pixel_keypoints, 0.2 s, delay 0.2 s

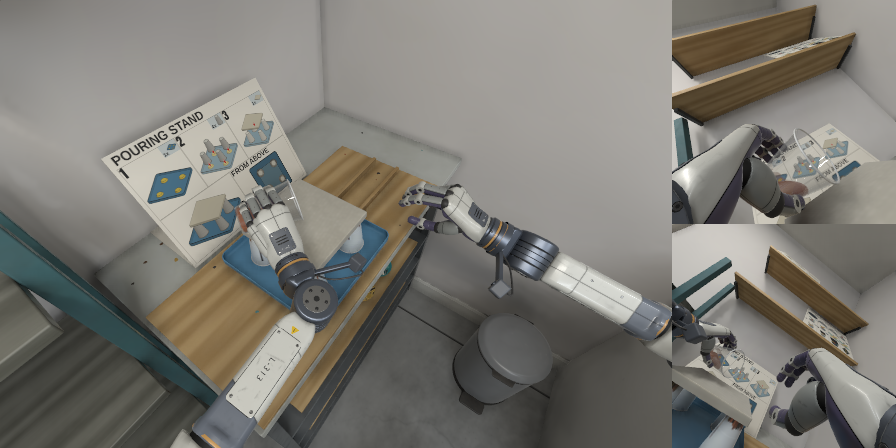R 147 -27 622, -78 -8 63, -38 -74 -55, 34, tips 15 22 124, 24 71 126, 6 72 125, -10 40 66, -21 39 59. L -129 -27 626, -40 -33 85, 26 85 45, 65, tips 15 -5 125, 21 -86 125, 4 -84 125, -12 -80 122, -28 -82 109. Base. Camera 1515, -1 -64 -77

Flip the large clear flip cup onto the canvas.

R637483500578496502570460497t500500501i500500500m500501500r500499500l500501500 L497500566447487475463441534t500488500i500507500m500501500r500502500 B500500500
